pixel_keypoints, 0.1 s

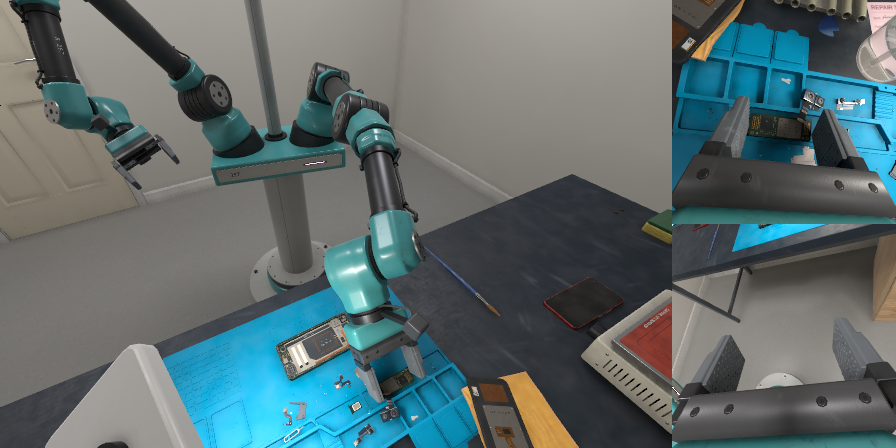R -433 -130 737, 70 71 -10, -69 64 -33, 94. L 94 245 490, 34 94 -6, -90 30 -32, 67. Camera 1333, -4 -77 -64

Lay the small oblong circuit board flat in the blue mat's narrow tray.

R287366500 L532625502536751504579715501
